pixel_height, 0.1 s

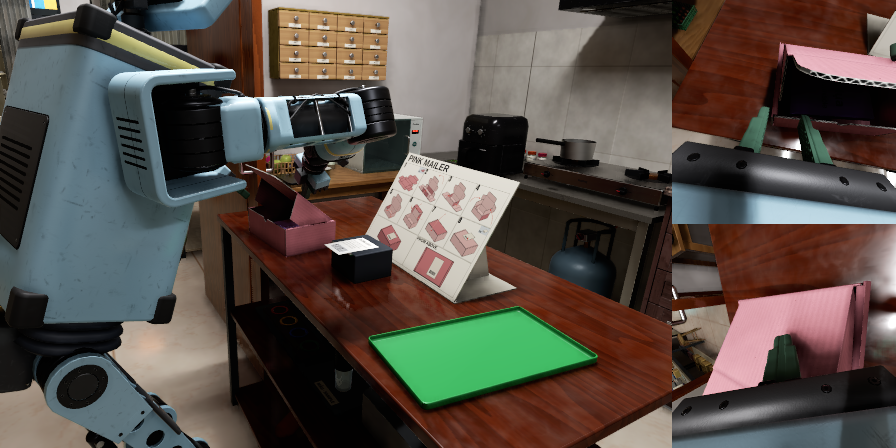R -81 331 1283, -21 80 57, 54 58 -61, 0. L -274 344 1350, 59 71 39, 49 7 -87, 38. Base. Camera 481, 1 31 95, 100 -2 0

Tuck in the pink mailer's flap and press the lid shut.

R304195147500500500500 L232192139500523531513 B500500500
